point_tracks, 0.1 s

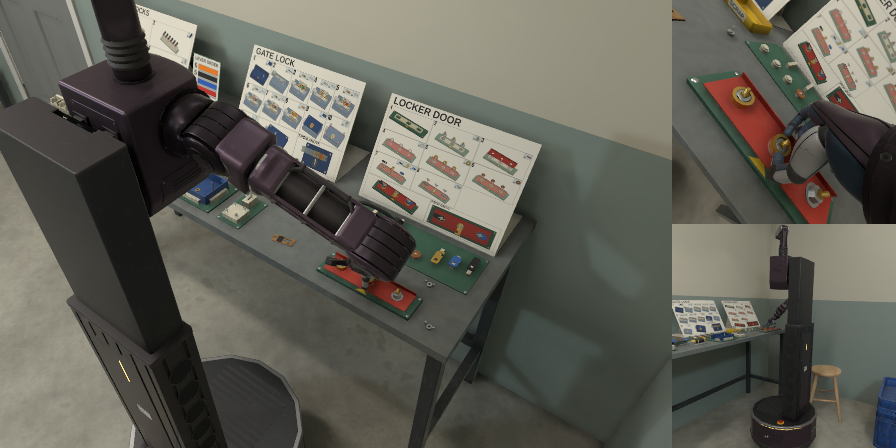R 80 132 1290, 0 73 68, 33 -64 69, 17, tips 14 19 91, 14 58 92, 5 38 52, -8 34 47, -18 35 43. Base. Camera 1803, 0 -73 -68
0: (370.5, 242.8, 1.208)
1: (366.0, 283.5, 1.278)
2: (370.4, 272.5, 1.303)
3: (0.014, 0.019, 0.091)
4: (0.014, 0.058, 0.092)
5: (0.005, 0.038, 0.052)
6: (-0.008, 0.034, 0.047)
7: (-0.018, 0.035, 0.043)
base: (0.000, 0.000, 0.000)

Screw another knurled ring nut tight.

0: (370.6, 242.4, 1.208)
1: (369.6, 283.6, 1.276)
2: (366.9, 271.4, 1.305)
3: (0.014, 0.018, 0.091)
4: (0.014, 0.060, 0.092)
5: (0.006, 0.038, 0.053)
